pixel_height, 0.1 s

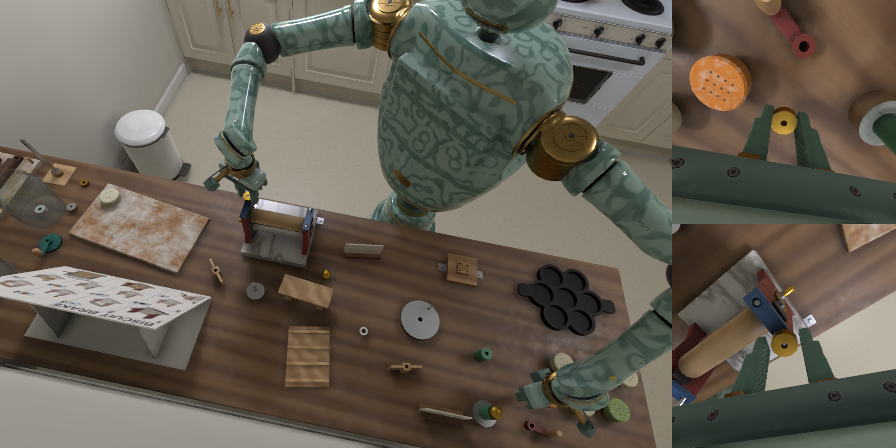R -172 843 545, 0 100 0, -85 0 53, 33. L 547 965 73, 0 100 0, -97 0 -25, 24. Base. Camera 1014, 7 87 48, 100 -8 0

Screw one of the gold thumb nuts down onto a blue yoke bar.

R247195171500446500500 L526394049500500500476 B500500500
